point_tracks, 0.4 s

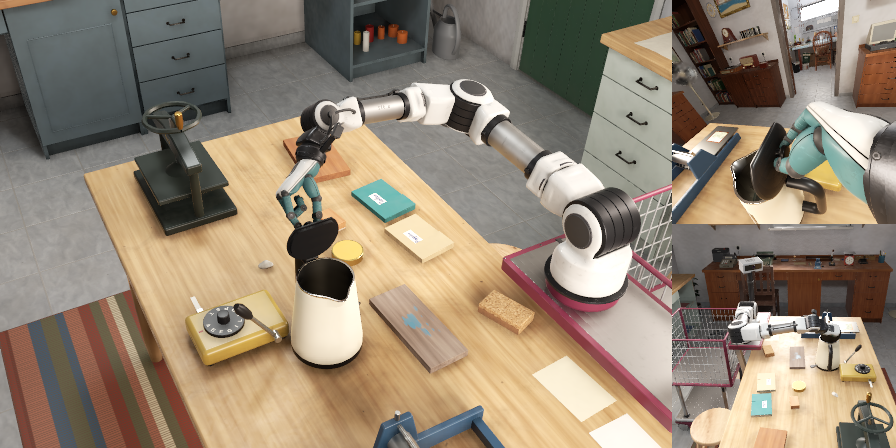R -54 4 1524, 34 94 -4, -87 30 -38, 6, tips 14 33 124, 16 62 125, 7 45 63, -10 43 56. Camera 1239, 0 -78 -63
0: (288.3, 169.7, 1.529)
1: (313.8, 223.0, 1.529)
2: (302.7, 226.8, 1.519)
3: (0.014, 0.033, 0.124)
4: (0.016, 0.062, 0.125)
5: (0.007, 0.045, 0.063)
6: (-0.010, 0.043, 0.056)

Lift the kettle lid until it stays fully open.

0: (287.4, 168.6, 1.533)
1: (312.0, 221.9, 1.530)
2: (303.3, 224.9, 1.522)
3: (0.017, 0.045, 0.120)
4: (0.017, 0.050, 0.121)
5: (0.007, 0.045, 0.062)
6: (-0.010, 0.043, 0.055)
